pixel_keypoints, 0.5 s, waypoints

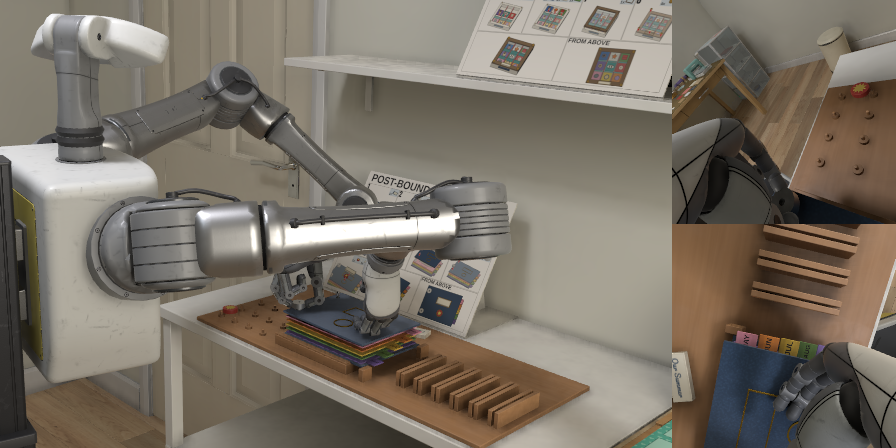R 61 148 1690, -33 20 92, 12 98 -16, 39, tips 14 23 134, 25 78 136, 7 78 136, -11 79 131. L -73 161 1761, -2 97 25, 100 0 6, 10, tips 17 -32 122, 18 -68 123, 7 -48 68, -11 -46 61. Base. Camera 697, 3 -97 -26

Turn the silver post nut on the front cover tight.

R556613500528595501533651500t500500500i500500500m500524502r500500500 L461533501464623496458618506t501491498i502508497m500500500r500500500 B500501500
